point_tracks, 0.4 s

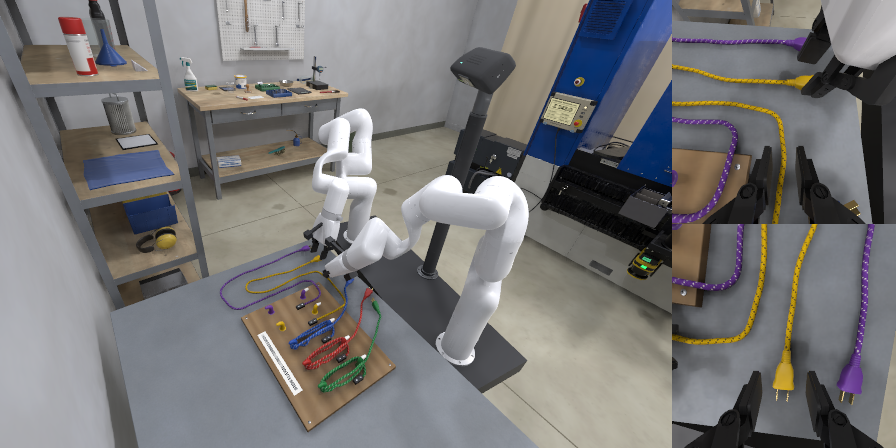R -65 105 1273, -30 89 35, -69 -45 56, 46. L -17 171 1173, -46 36 81, 75 -33 57, 25. Camera 858, 8 -82 -56
0: (327.1, 222.6, 1.231)
1: (324.1, 253.8, 1.254)
2: (312.9, 245.5, 1.291)
10: (346.6, 261.3, 1.076)
11: (335.0, 267.4, 1.186)
12: (325.7, 272.5, 1.161)

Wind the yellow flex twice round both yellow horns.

0: (326.8, 226.3, 1.242)
1: (323.8, 257.2, 1.265)
2: (312.8, 248.9, 1.303)
10: (345.2, 265.9, 1.092)
11: (333.8, 271.6, 1.202)
12: (324.6, 276.6, 1.176)
